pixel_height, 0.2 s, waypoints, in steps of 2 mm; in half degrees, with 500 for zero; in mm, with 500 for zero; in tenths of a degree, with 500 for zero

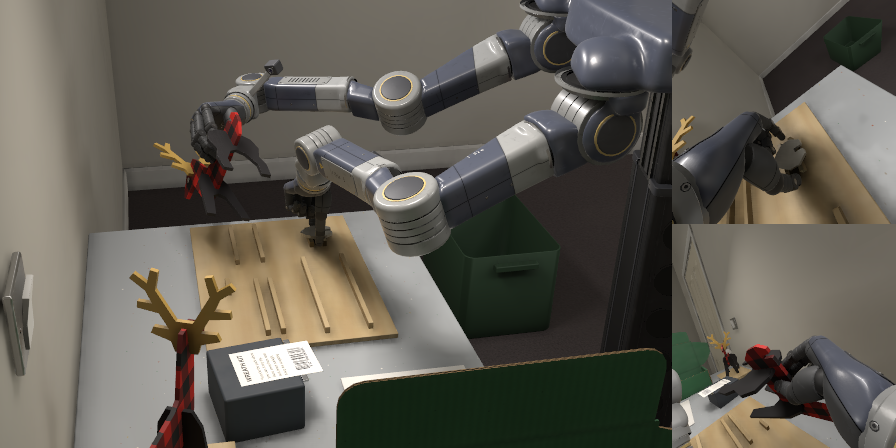R -191 617 1475, 20 41 -89, -79 -47 -40, 0, tips 14 38 124, 22 54 125, 4 52 126, -13 50 121, -26 48 108. L -28 789 1506, -1 100 0, 20 0 -98, 39, tips 15 -10 125, 16 -84 126, 6 -43 75, -10 -40 66, -21 -39 59. Base. Camera 1662, 1 46 89, 100 -1 0

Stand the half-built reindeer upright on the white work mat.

R221147523499500499499t502529487i498485493m501492496r501497498l500501500 L315228437500500499497t500496500i499503500m500500499r500500500l500500500 B500499500
